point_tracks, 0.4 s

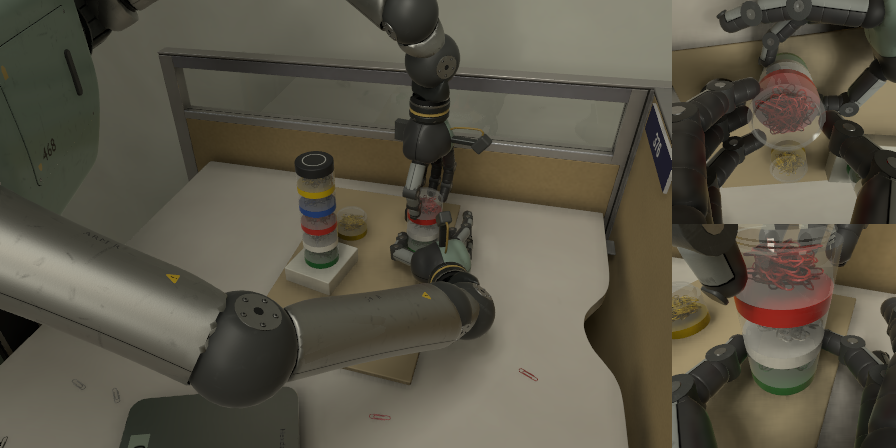R 153 20 932, -9 -41 91, 99 -15 3, 51, tips 0 -35 144, 23 78 145, 0 33 147, -23 77 145. L 147 -44 897, 5 81 59, -50 53 -69, 53, tips 0 37 145, 23 -27 147, 0 -33 146, -23 -21 146. Base. Camera 609, -5 -81 -59
0: (441.7, 268.5, 0.823)
1: (403.2, 237.7, 0.931)
2: (443.3, 231.5, 0.933)
3: (0.000, -0.035, 0.144)
4: (0.023, 0.078, 0.145)
5: (0.000, 0.033, 0.147)
6: (-0.023, 0.077, 0.145)
10: (427.0, 131.5, 0.826)
11: (414.5, 207.9, 0.872)
12: (431.4, 186.3, 0.922)
13: (0.000, 0.037, 0.145)
14: (0.023, -0.027, 0.147)
15: (0.000, -0.033, 0.146)
16: (-0.023, -0.021, 0.146)
base: (0.000, 0.000, 0.000)

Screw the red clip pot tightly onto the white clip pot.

0: (441.8, 268.5, 0.824)
1: (406.6, 237.3, 0.932)
2: (438.3, 232.0, 0.934)
3: (0.000, -0.006, 0.135)
5: (0.000, -0.013, 0.127)
6: (-0.023, 0.078, 0.145)
10: (427.4, 131.2, 0.825)
11: (414.7, 207.1, 0.872)
12: (432.8, 186.6, 0.919)
13: (0.000, 0.038, 0.145)
14: (0.023, -0.028, 0.147)
15: (0.000, -0.034, 0.146)
